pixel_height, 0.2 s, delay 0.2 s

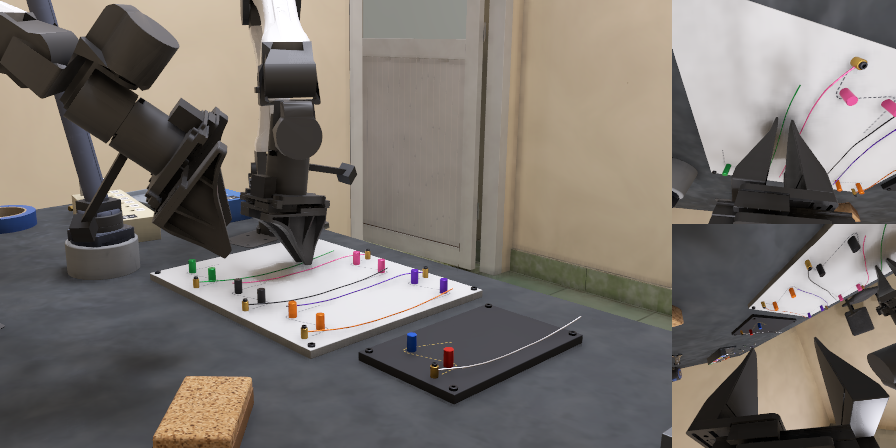R -124 213 790, 77 61 19, -12 -17 98, 75. L -48 317 1046, -11 99 -10, 68 0 -73, 16. Camera 330, 0 25 97, 100 1 0

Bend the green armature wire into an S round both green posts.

R219231117500500500500 L303254013500500500484
